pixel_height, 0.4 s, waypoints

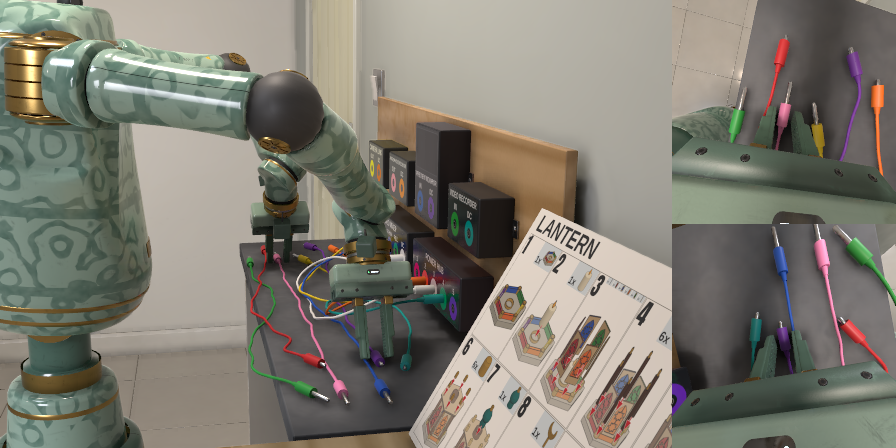R 56 424 1104, 8 91 -42, -98 0 -18, 23. L -119 427 1643, -8 90 42, 98 0 19, 23. Base. Camera 442, 0 21 98, 100 0 0

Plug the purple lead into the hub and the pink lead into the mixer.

R376350016500500500477 L277255014500500500477 B500500500
